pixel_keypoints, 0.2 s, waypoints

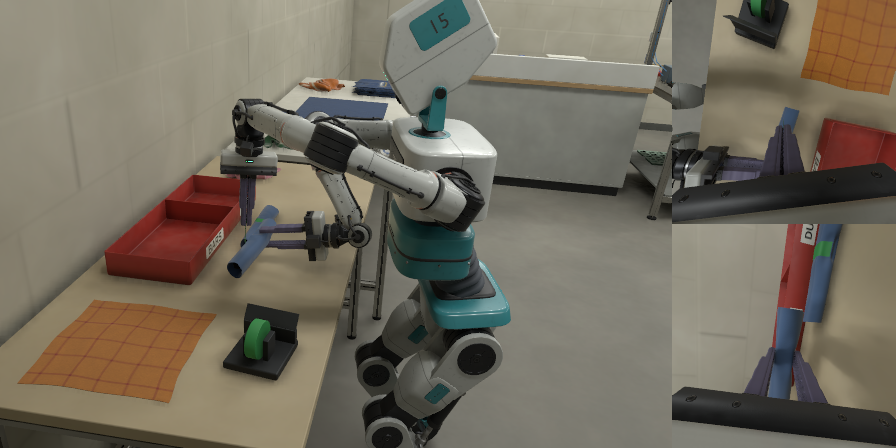R -191 36 1552, -98 2 18, 9 91 40, 31. L -217 -10 1376, -10 93 34, -97 -2 -23, 2. Base. Camera 770, 5 -91 -42

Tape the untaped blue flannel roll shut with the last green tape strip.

R472517500428507501431529499 L406415518399484521411485519
